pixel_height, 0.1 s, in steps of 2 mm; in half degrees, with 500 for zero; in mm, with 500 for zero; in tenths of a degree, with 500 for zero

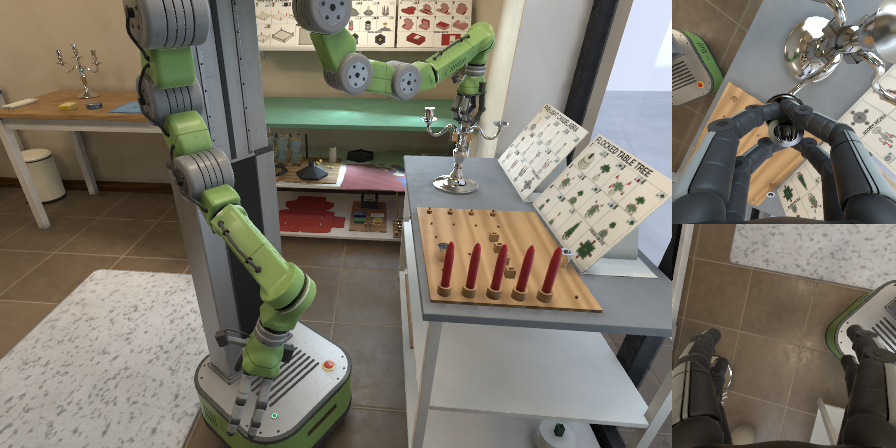R -179 667 512, -38 92 -13, -15 8 99, 126, tips 18 -74 147, 18 74 147, -18 74 147, -18 -74 147. L 434 367 1344, -1 100 4, 89 -1 47, 0, tips 23 3 143, 18 -10 145, -18 0 142, -18 9 145. Base. Camera 1379, 0 49 87, 100 1 0

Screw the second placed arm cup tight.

R244395356t500500500i500500500m500500500r500500500 L466120506501501500500t497500500i500511496m500500499r500491496 B500500500
